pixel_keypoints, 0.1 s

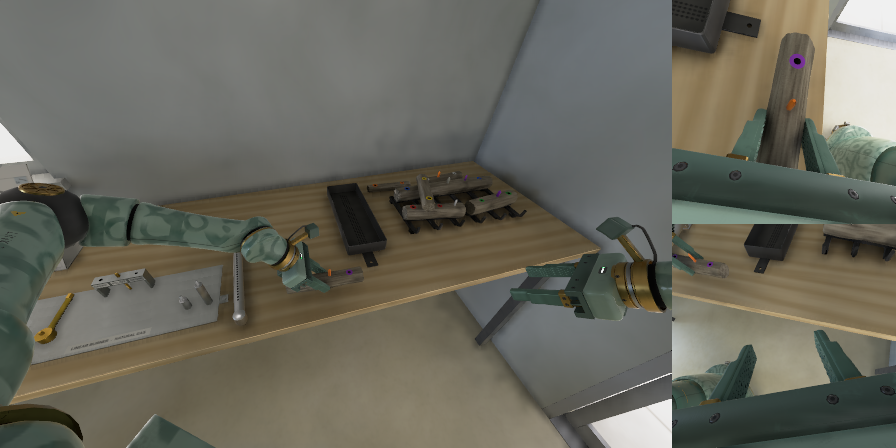R 357 109 456, -46 18 87, 75 -44 49, 66. L -34 140 616, 59 52 62, 19 65 -73, 39. Base. Head 20 41. Camera 577, 0 -75 -66

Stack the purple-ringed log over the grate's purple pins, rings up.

R784589499 L448523427487571441483547433 B500500500 E499500
